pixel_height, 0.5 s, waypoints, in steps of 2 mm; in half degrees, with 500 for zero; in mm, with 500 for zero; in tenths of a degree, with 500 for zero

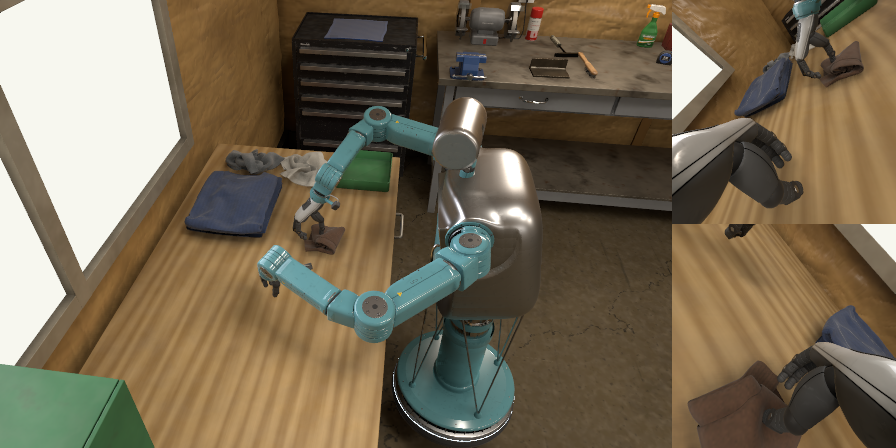R -72 1121 1298, 23 97 3, -97 23 -11, 41, tips 15 19 124, 21 75 125, 4 75 125. L -176 1076 1009, 0 100 0, 44 0 -90, 31, tips 15 -24 124, 21 -70 125, 4 -70 125. Base. Camera 1979, 0 64 77, 100 -1 0

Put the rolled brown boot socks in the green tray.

R307233429498503517516t500490500i500508500m500508500 L271287451500500500499t500500500m500501500 B500500500
